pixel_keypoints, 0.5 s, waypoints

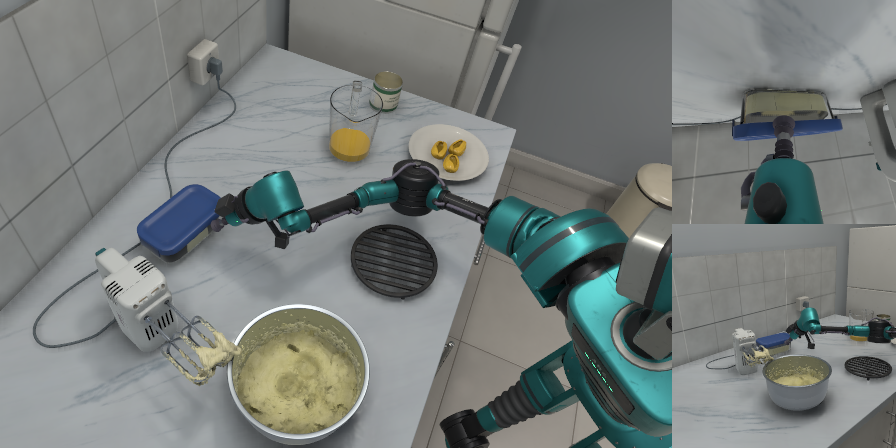R -236 4 1045, -73 32 61, -14 80 -59, 40. Camera 892, 10 -63 -77

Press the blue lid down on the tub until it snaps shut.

R414468504380482504372518504
